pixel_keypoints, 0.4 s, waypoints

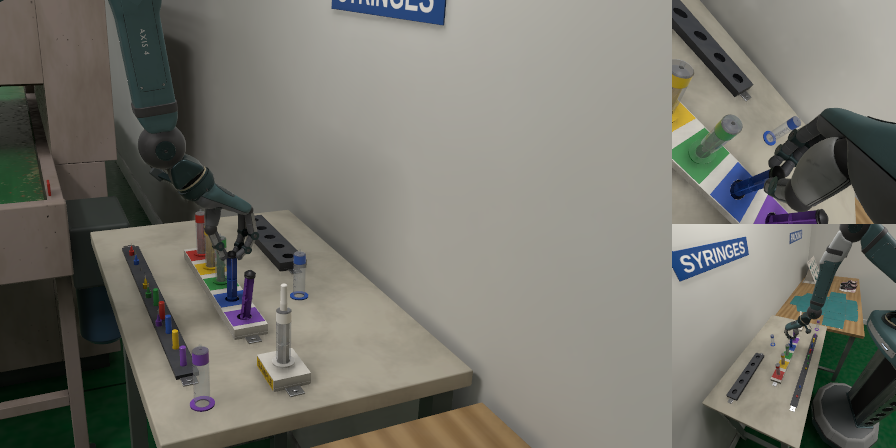R -189 50 1247, 1 96 28, 88 -14 45, 10, tips 15 32 123, 23 56 125, 6 58 125. Base. Camera 597, 3 -94 -34

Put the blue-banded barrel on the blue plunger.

R392450502390547504401545500t503524491i498488495m499488495 B500500500
